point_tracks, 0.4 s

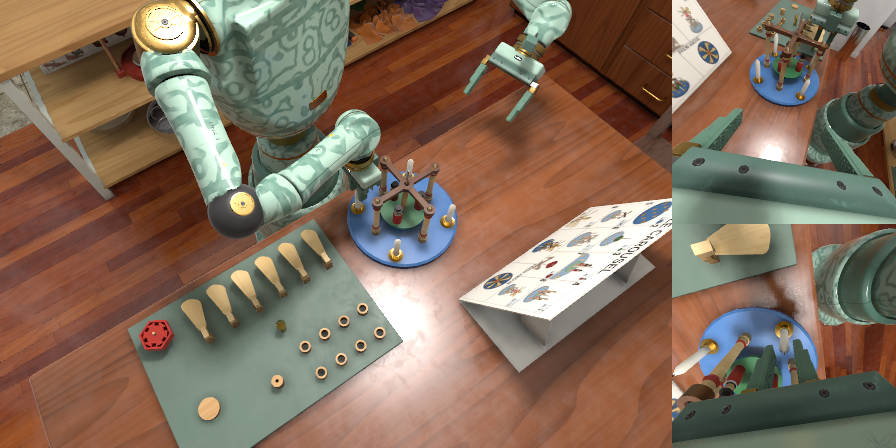R 52 -78 1074, 5 48 88, -55 -72 42, 26. L 356 -280 1064, -53 79 32, -69 -62 38, 110. Base. Camera 1765, -5 -47 -88
0: (356.7, 158.9, 0.969)
1: (362.9, 196.5, 1.064)
2: (351.8, 183.0, 1.084)
10: (522.8, 54.8, 1.025)
11: (466.3, 87.6, 1.089)
12: (512.2, 116.7, 1.040)
base: (0.000, 0.000, 0.000)

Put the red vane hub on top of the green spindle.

0: (331.9, 167.8, 0.934)
1: (340.3, 206.0, 1.029)
2: (329.8, 191.6, 1.049)
